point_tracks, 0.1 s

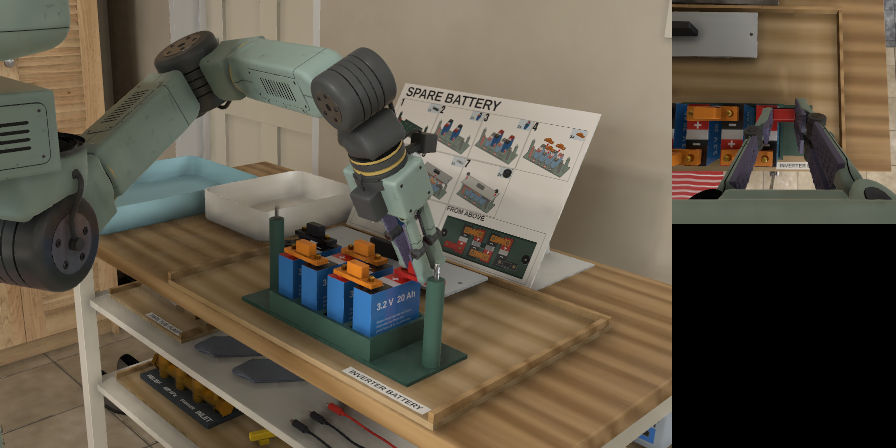R 100 41 962, 33 75 58, 68 24 -69, 27. Base. Camera 471, 2 -95 -31
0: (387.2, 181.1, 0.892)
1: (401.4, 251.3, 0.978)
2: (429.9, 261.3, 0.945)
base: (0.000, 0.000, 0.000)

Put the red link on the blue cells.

0: (387.7, 190.7, 0.896)
1: (404.5, 261.3, 0.977)
2: (425.7, 269.2, 0.953)
